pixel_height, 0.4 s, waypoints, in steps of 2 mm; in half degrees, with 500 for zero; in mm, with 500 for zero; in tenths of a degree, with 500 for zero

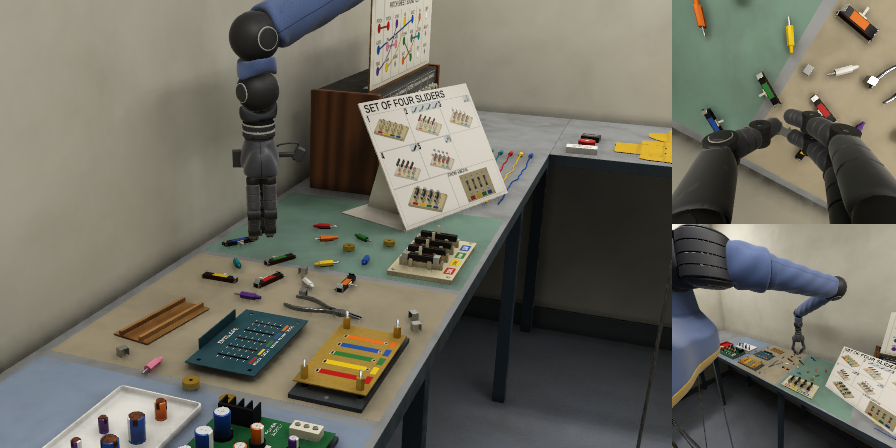R -132 528 1542, 1 100 5, 14 5 -99, 4, tips 0 -15 176, 15 9 176, -15 15 178. Base. Camera 1465, 1 32 95, 100 -2 0

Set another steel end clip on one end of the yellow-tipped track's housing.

R319225469505500497496t500503499i500501501m500495498 B500500500
